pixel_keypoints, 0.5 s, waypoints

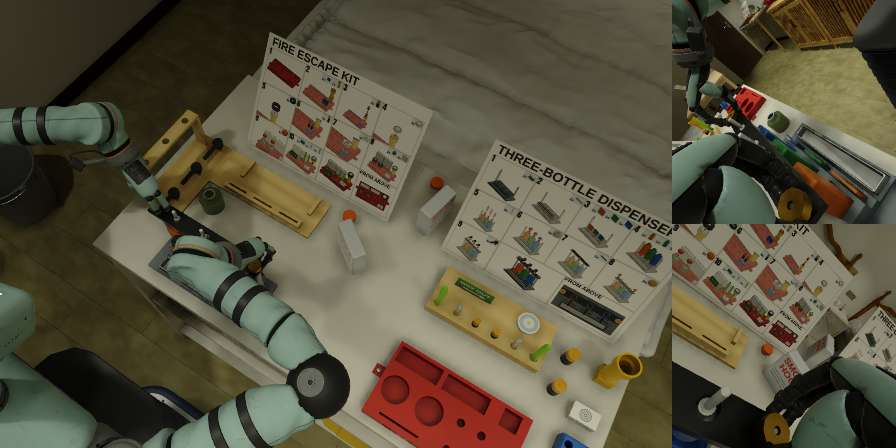R -161 79 1092, 0 46 89, 79 -55 28, 22, tips 13 20 104, 20 53 106, 4 56 106. L -376 -42 1154, 1 45 89, -75 -59 30, 23, tips 11 -21 105, 21 -56 105, 5 -57 106. Base. Camera 1192, 0 -45 -89

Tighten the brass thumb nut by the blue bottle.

R409520500410575495426542504t500496500i500509499m501506499 L300423500309463498331474502t502504500i499495500m500494499 B500501500
